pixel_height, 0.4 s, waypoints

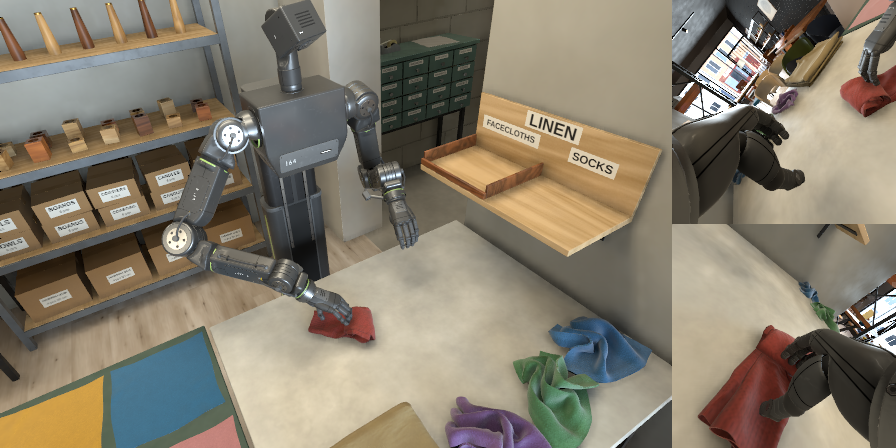R -70 870 765, 13 99 -2, 98 -14 -14, 61, tips 12 3 104, 18 76 105, 3 76 105, -11 77 102, -23 77 91. L 134 736 917, 12 97 -22, -15 24 96, 44, tips 12 -11 104, 18 -67 105, 4 -68 105, -11 -68 102, -23 -70 91. Base. Camera 907, -4 58 81, 100 8 0

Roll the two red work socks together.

R330314039501500507503t500499500i500501500m500501500r500501500l500501500 L400240171500500500501t500500500i500500500m500500500r500500500l500500500 B500500500
